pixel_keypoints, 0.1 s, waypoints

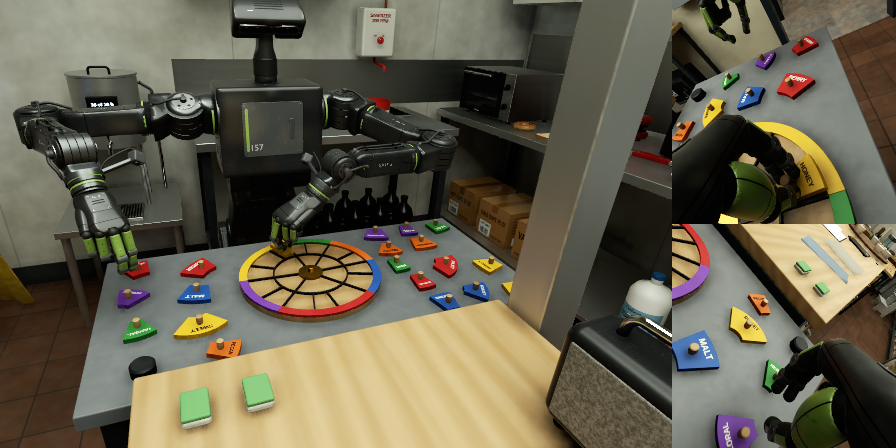R -401 72 802, 1 91 41, 65 30 -70, 22, tips 15 28 124, 24 65 125, 6 65 125, -10 40 66, -21 39 60. L -119 44 1010, -18 83 52, 79 -19 58, 4, tips 15 -37 124, 24 -55 125, 6 -57 125, -10 -43 56, -22 -41 51. Base. Camera 522, 3 -90 -43

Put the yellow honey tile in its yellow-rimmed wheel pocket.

R273467501284550500291562500t500500500m500500500l500500498 L456463495453528493448530497t500493498i499503499m500505498r500500500l500500500 B500500500
